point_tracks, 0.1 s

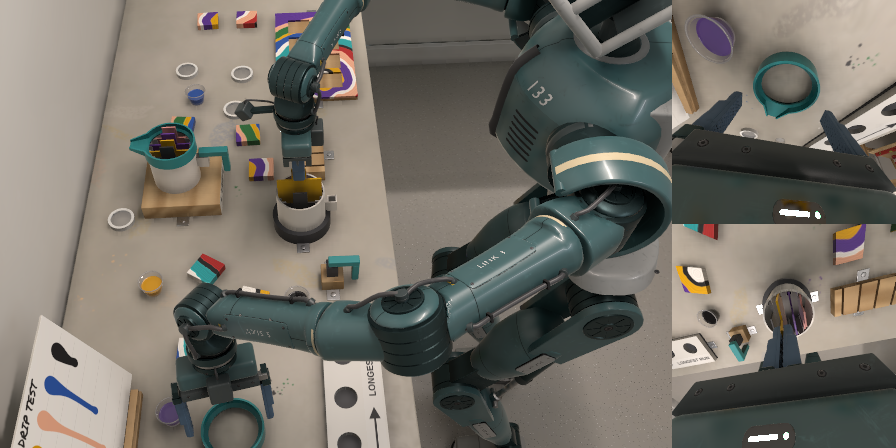R -65 -92 1252, 0 61 79, -6 -79 61, 2. L -161 291 1070, 9 83 55, 97 -19 14, 110. Base. Camera 1887, 0 -61 -79
0: (294.6, 121.2, 1.158)
1: (298.0, 175.4, 1.246)
2: (297.6, 166.2, 1.259)
10: (213.8, 358.5, 1.004)
11: (270.7, 406.9, 1.079)
12: (184.9, 426.7, 1.061)
base: (0.000, 0.000, 0.000)

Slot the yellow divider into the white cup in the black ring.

0: (295.7, 135.6, 1.184)
1: (298.9, 187.3, 1.272)
2: (298.6, 178.8, 1.285)
